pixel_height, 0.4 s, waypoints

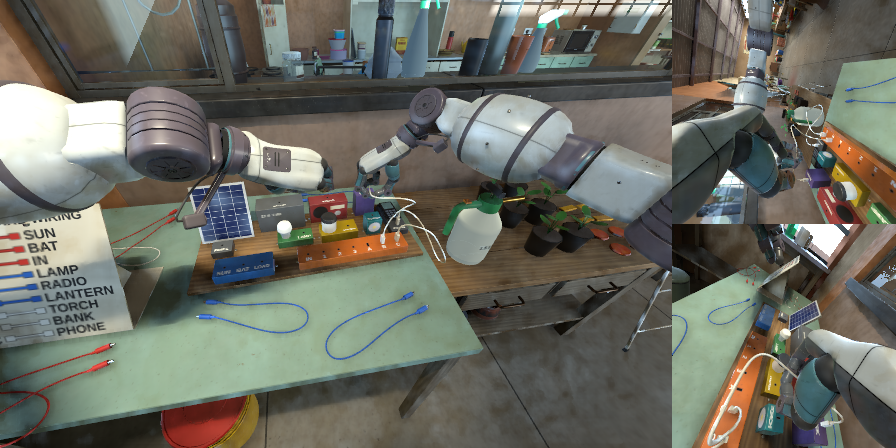R 106 399 572, 0 100 0, -100 0 1, 0, tips 24 48 133, 28 64 135, 9 55 80. L -50 269 421, 15 69 71, -99 13 8, 11, tips 22 -36 153, 24 -81 155, 9 -54 92. Base. Camera 575, 0 66 75, 100 0 0

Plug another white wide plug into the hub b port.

R395188180500504499501t501503499i501497499m500500500 L310186306500500500501t500501500i500500500m500500500 B500500500
